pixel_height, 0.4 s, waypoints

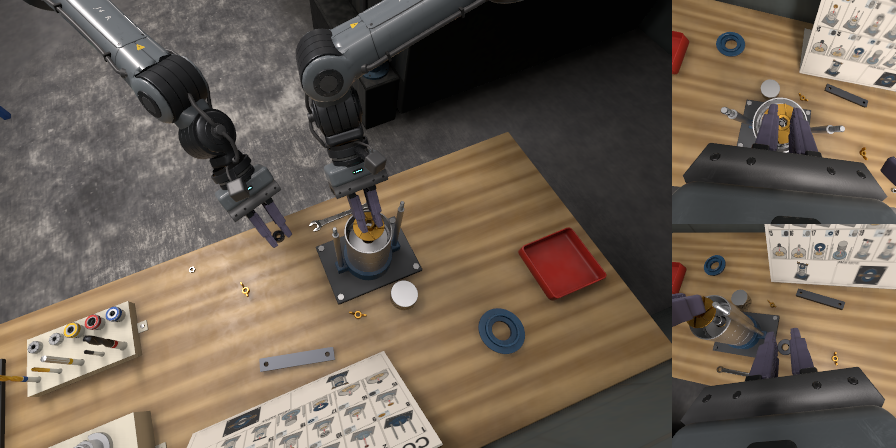R -149 599 261, 40 77 -50, -78 0 -62, 21. L 19 604 284, 24 77 -60, -93 0 -37, 19. Base. Camera 821, -6 90 42, 100 7 0

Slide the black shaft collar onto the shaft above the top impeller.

R277234222500500500479 L368227187500500500481 B500500500
